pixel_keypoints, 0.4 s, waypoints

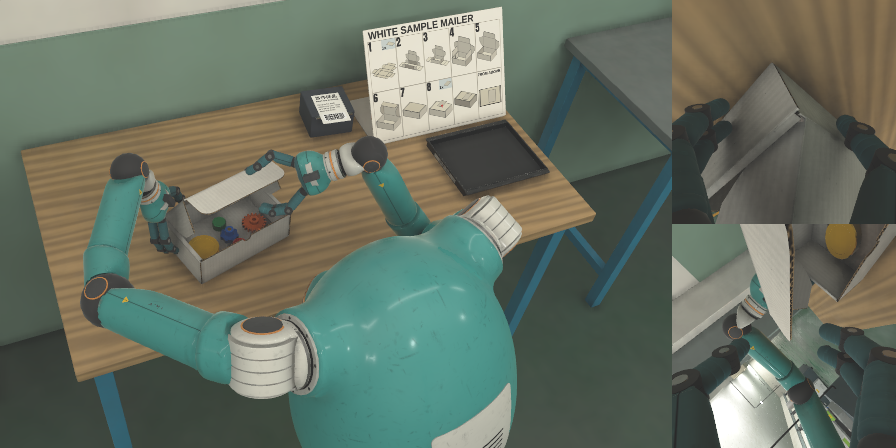R -154 -71 1489, -94 28 19, 33 90 28, 64, tips 0 -41 145, 12 40 147, -12 40 146. L -358 3 1644, 20 45 87, 14 -89 43, 100, tips 0 59 146, 12 -58 146, -12 -58 146. Base. Camera 2123, 10 -66 -75

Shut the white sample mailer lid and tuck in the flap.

R456382488401406511425460489t500500500i500500500m500500500 L318462500347463501334539499t500500500i500500500m500500500 B500500500
